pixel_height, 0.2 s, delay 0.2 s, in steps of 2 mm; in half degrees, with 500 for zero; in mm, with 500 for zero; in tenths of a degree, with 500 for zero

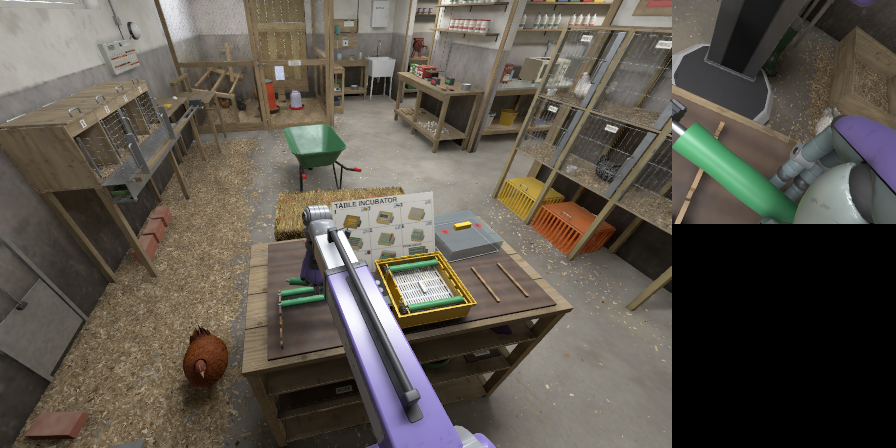R -43 669 546, 2 95 30, -10 30 -95, 19, tips 15 30 122, 24 64 123, 6 64 123, -8 28 66, -17 31 57. Base. Camera 1696, 0 62 79, 100 0 0

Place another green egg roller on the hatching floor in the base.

R334277525499537500486t502521492i499491498m499487495r499501498l500500500 B500500500
